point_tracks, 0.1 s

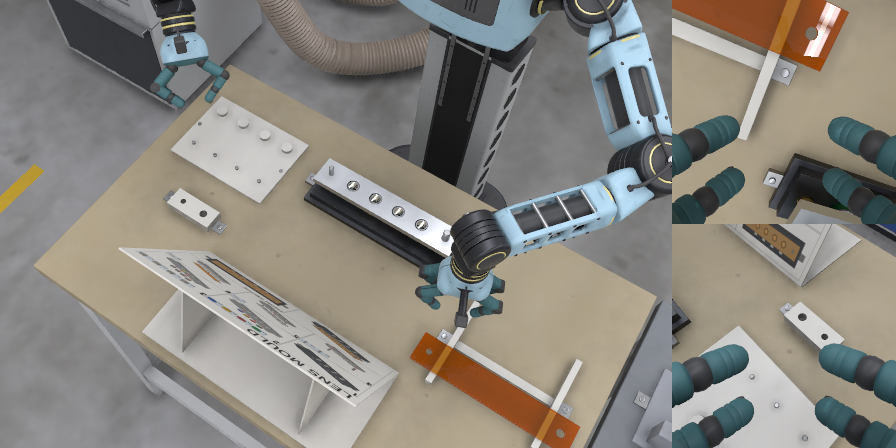R -255 -211 1291, 17 96 23, -97 20 -12, 37, tips 19 -26 111, 19 26 111, -19 26 111, -19 -26 111. L 201 129 1186, -1 48 88, -98 -19 9, 49, tips 19 32 116, 19 -33 116, -19 -33 116, -19 33 116. Base. Camera 1201, 1 -49 -87
0: (181.2, 40.8, 1.263)
1: (211.0, 104.8, 1.295)
2: (180.1, 110.4, 1.288)
3: (0.019, -0.026, 0.111)
4: (0.019, 0.026, 0.111)
5: (-0.019, 0.026, 0.111)
6: (-0.019, -0.026, 0.111)
10: (466.9, 269.8, 1.081)
11: (434.2, 296.0, 1.189)
12: (474.8, 304.0, 1.183)
13: (0.019, 0.032, 0.116)
14: (0.019, -0.033, 0.116)
15: (-0.019, -0.033, 0.116)
16: (-0.019, 0.033, 0.116)
base: (0.000, 0.000, 0.000)

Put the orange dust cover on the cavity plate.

0: (181.1, 40.8, 1.263)
1: (210.9, 104.8, 1.295)
2: (180.0, 110.4, 1.288)
3: (0.019, -0.027, 0.111)
4: (0.019, 0.026, 0.110)
5: (-0.019, 0.027, 0.111)
6: (-0.019, -0.026, 0.110)
10: (473.6, 281.4, 1.074)
11: (440.6, 311.0, 1.179)
12: (481.6, 311.6, 1.179)
